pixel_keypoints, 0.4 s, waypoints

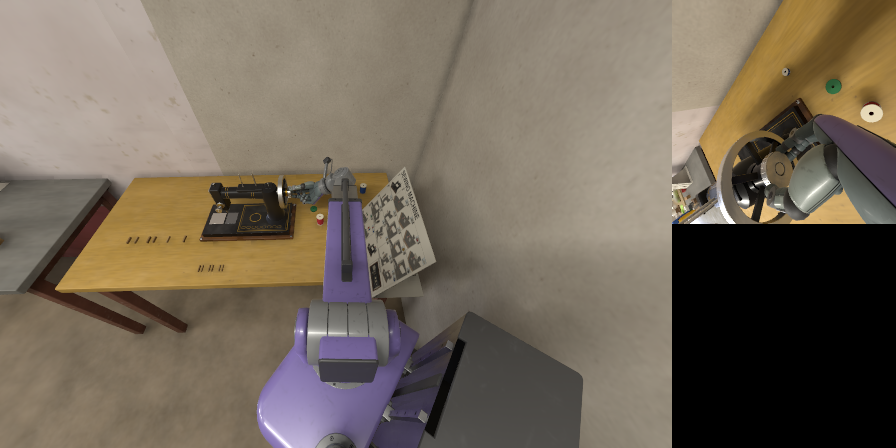R -174 -128 961, -99 10 -4, -2 23 97, 39, tips 15 20 122, 24 74 123, 7 74 123, -8 28 69, -17 31 59. Base. Head -55 52. Camera 1669, 0 -61 -79

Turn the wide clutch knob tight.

R485449509455442523456458481t502510498i499493499m500497499r500500496l500500499 B500500500
